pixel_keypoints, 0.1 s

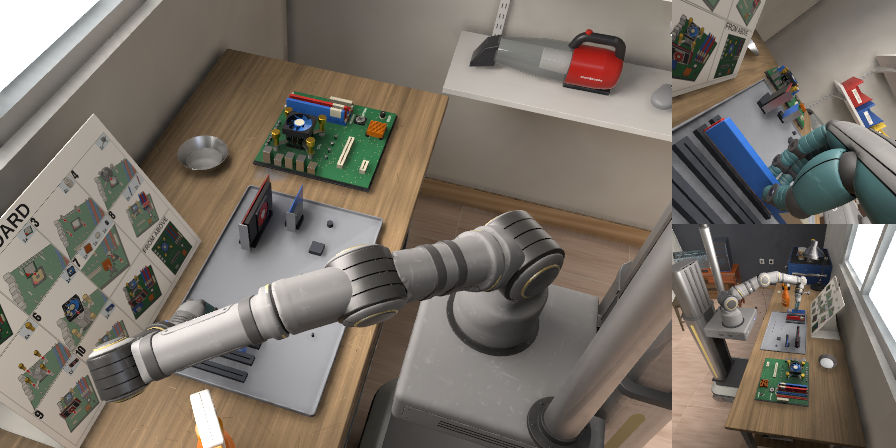R -198 169 972, 23 47 85, 30 -87 40, 3, tips 13 31 104, 20 46 105, 6 47 105. Base. Camera 926, 3 -65 -76

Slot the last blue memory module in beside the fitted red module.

R335615492368666494373650492t501510496i499495498m500495498 B500500500
